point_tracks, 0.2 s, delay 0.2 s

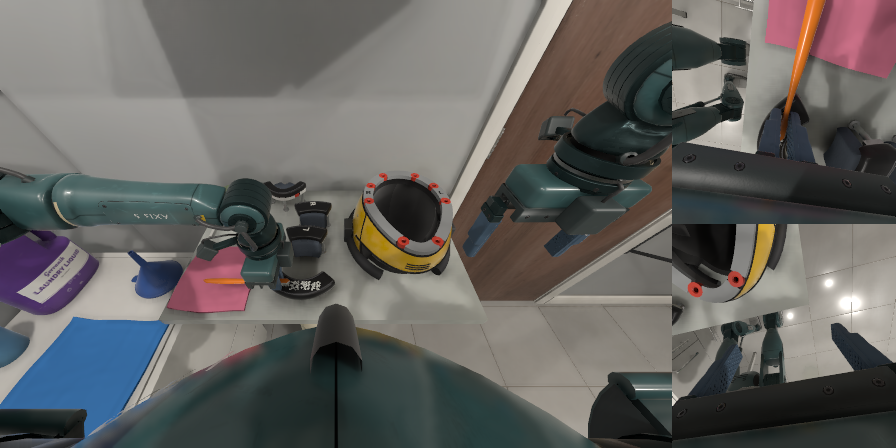R 252 32 317, 0 68 73, 100 0 0, 110. L -122 118 464, 0 68 73, 1 -73 68, 10. Base. Head 0 47. Camera 478, 0 -68 -73
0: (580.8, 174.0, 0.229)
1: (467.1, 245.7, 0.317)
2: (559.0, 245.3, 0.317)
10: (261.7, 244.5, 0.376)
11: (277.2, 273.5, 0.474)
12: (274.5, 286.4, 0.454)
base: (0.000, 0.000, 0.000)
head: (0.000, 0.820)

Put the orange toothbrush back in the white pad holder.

0: (580.5, 173.9, 0.229)
1: (466.9, 245.6, 0.317)
2: (558.8, 245.2, 0.317)
10: (259.9, 240.2, 0.370)
11: (275.4, 272.6, 0.464)
12: (273.4, 281.4, 0.451)
head: (0.000, 0.819)
